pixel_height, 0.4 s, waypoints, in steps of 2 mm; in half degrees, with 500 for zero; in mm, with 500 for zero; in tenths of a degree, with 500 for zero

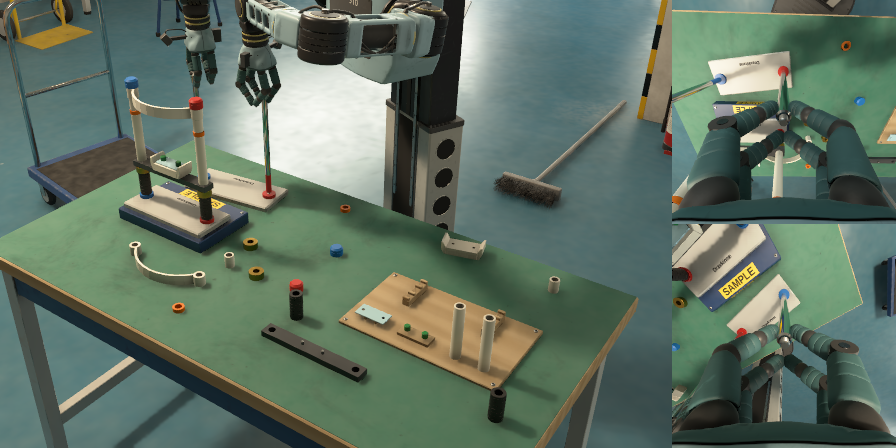R -326 762 1910, 0 100 0, -37 0 93, 9, tips 19 -12 130, 19 13 131, -19 6 128, -19 -6 128. L -178 762 1792, 1 100 0, 82 -1 -57, 9, tips 19 12 131, 19 -13 130, -19 -6 128, -19 6 128. Base. Camera 1787, 0 52 85, 100 0 0

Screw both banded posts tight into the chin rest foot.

R202079513500505500491t500501500i499497499m500502501r500498501 L258097513500504501491t500496499i500506498m500503499r500497499 B500500500
